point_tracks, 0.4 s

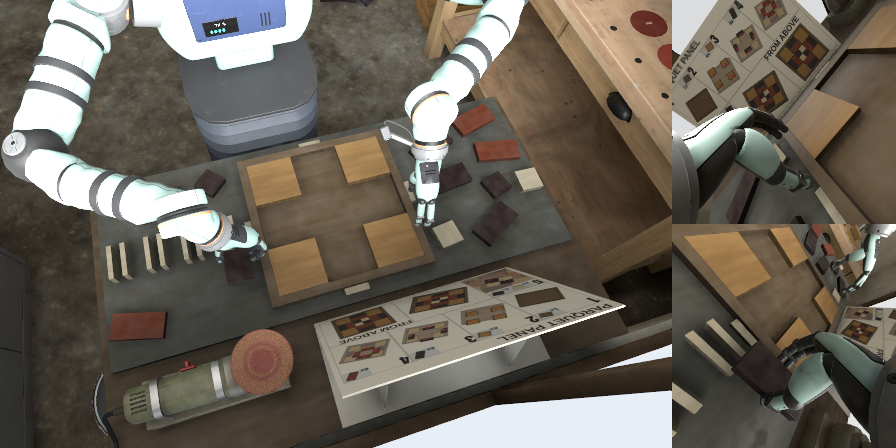R -185 61 823, -25 55 79, 92 -11 37, 45, tips 12 8 104, 19 65 105, 5 65 105. L 162 -39 877, -4 42 91, -16 -90 40, 64, tips 13 -1 105, 20 -78 105, 5 -77 105. Base. Camera 861, 3 -41 -91
0: (243.0, 219.6, 0.727)
1: (220.1, 257.4, 0.811)
2: (254.6, 252.6, 0.835)
3: (0.012, 0.008, 0.104)
4: (0.019, 0.065, 0.105)
5: (0.005, 0.065, 0.105)
10: (429.5, 172.6, 0.768)
11: (410.6, 185.6, 0.894)
12: (420.5, 222.3, 0.860)
13: (0.013, -0.001, 0.105)
14: (0.020, -0.078, 0.105)
15: (0.005, -0.077, 0.105)
base: (0.000, 0.000, 0.000)

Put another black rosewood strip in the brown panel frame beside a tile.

0: (243.0, 219.5, 0.727)
1: (224.1, 256.8, 0.813)
2: (250.8, 253.1, 0.832)
3: (0.012, 0.019, 0.103)
4: (0.019, 0.059, 0.104)
5: (0.005, 0.059, 0.104)
10: (440.0, 172.2, 0.773)
11: (416.1, 185.5, 0.898)
12: (434.4, 220.1, 0.867)
15: (0.005, -0.078, 0.105)
